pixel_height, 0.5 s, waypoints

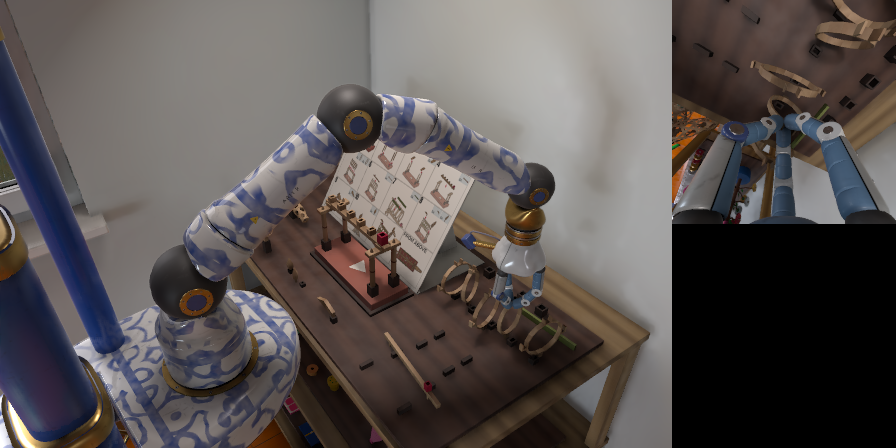R 288 716 749, 0 100 0, 83 0 56, 2, tips 0 -9 146, 8 4 146, -8 4 146. Base. Camera 833, -3 57 82, 100 6 0

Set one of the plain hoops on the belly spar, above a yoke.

R512249230500500500498t500505497i493497497m508496496 B500500500
